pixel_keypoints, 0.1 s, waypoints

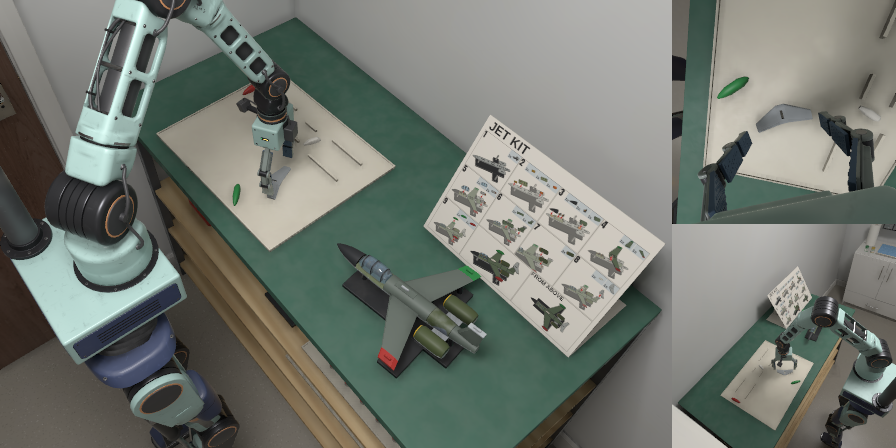R -137 -125 1536, 0 60 80, 33 -75 57, 113. Base. Camera 1203, 0 -60 -80

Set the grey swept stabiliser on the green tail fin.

R439370504431453504453395504 B500499500
